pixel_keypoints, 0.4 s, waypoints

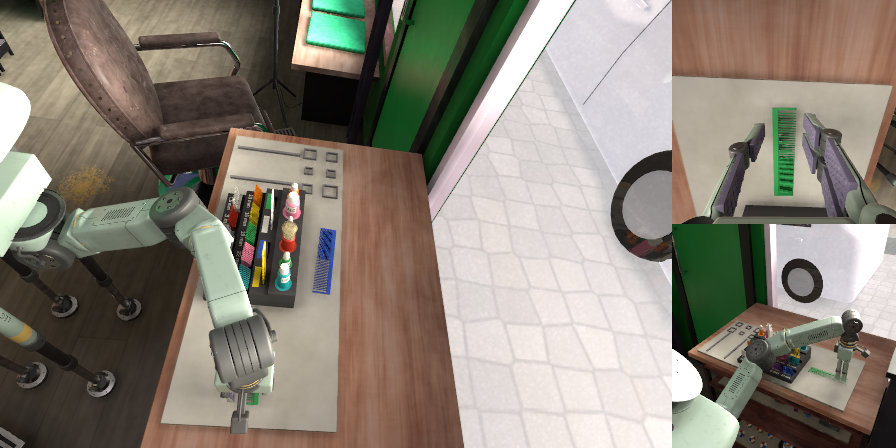R -157 296 675, -15 56 81, -99 -8 -13, 47. Base. Camera 798, 16 -56 -81

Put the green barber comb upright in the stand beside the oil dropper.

R411726542431748536395747536 B500500500
